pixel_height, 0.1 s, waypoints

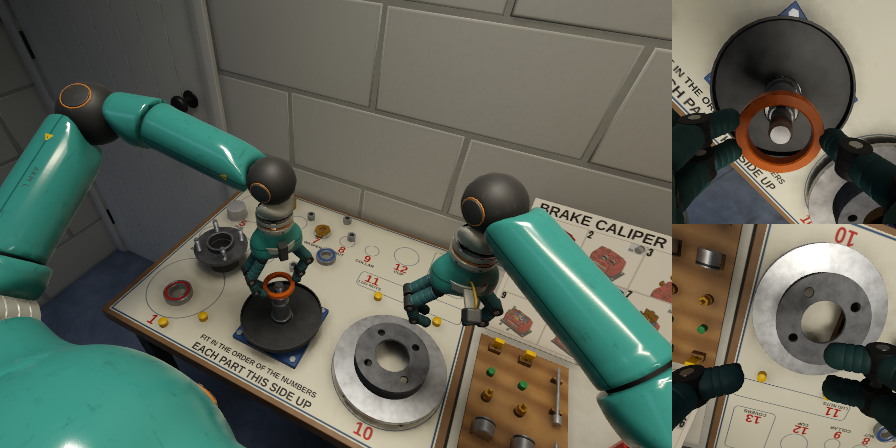R 192 494 325, 0 100 -1, -99 0 10, 47, tips 0 -33 129, 12 31 130, -12 31 130. L -81 559 447, -1 100 0, 91 0 41, 52, tips 0 33 145, 12 -37 146, -12 -36 146. Base. Camera 710, 3 67 74, 100 -5 0

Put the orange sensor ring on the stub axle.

R443320216500499500501t500500500i500500500m500499500 L280285134500500500486t500484496i500514497m500514497 B500500500
